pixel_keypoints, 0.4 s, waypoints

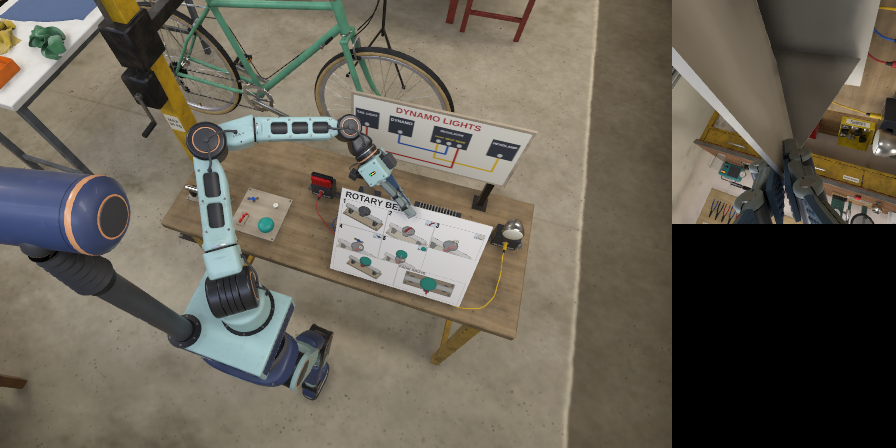R 203 -39 1076, 62 75 22, 30 -49 82, 2. Base. Camera 2066, -4 -47 -88

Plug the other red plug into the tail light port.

R543427505568479508569476501 B500500500
